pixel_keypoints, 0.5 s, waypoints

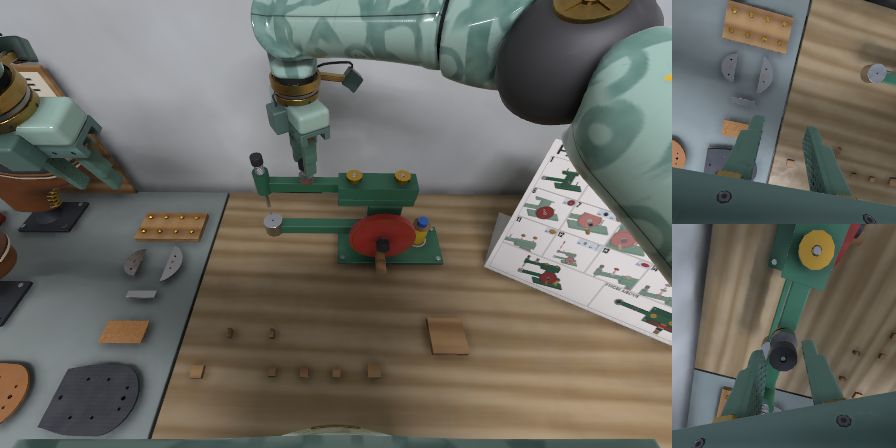R -56 -111 514, 0 62 79, 50 68 -53, 34. L -336 -63 406, 0 44 90, 100 0 0, 37. Base. Head 0 52. Camera 604, 0 -61 -79

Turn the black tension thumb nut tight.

R460309501454401484482410519 L175331501281431501240431501 B500500500
